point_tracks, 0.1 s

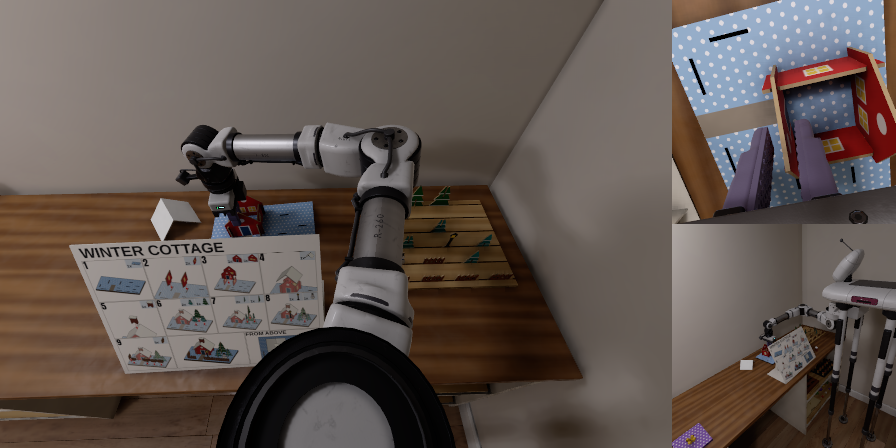R -257 -17 731, 0 60 80, -12 -80 59, 18. Base. Head 0 53. Camera 665, 0 -61 -80
0: (220.7, 183.7, 0.635)
1: (235.0, 222.4, 0.720)
2: (236.4, 210.9, 0.743)
base: (0.000, 0.000, 0.000)
head: (-0.001, 0.920)

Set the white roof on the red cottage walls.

0: (218.7, 179.1, 0.624)
1: (233.5, 219.0, 0.709)
2: (234.9, 207.4, 0.731)
